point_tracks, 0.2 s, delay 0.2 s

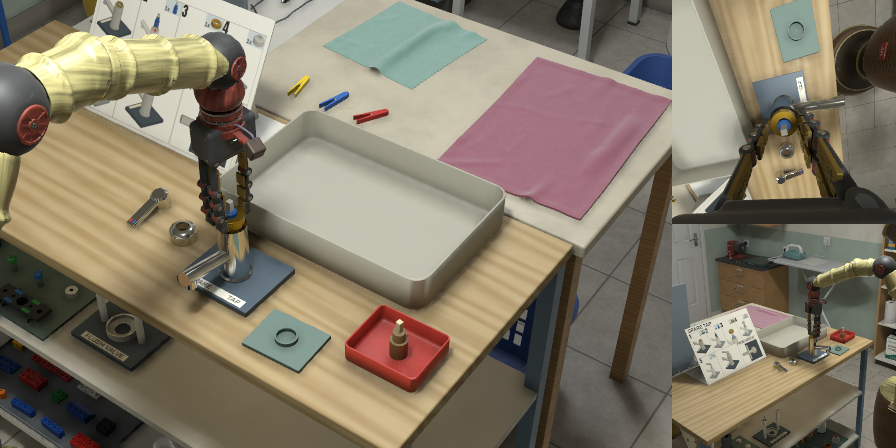R -169 -24 1782, 1 76 65, -73 45 -51, 42. Camera 1299, -1 -76 -66
0: (223.7, 147.8, 1.704)
1: (244.1, 199.6, 1.798)
2: (213.6, 216.8, 1.767)

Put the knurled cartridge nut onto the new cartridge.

0: (223.7, 149.6, 1.705)
1: (245.3, 211.0, 1.781)
2: (212.6, 208.5, 1.786)
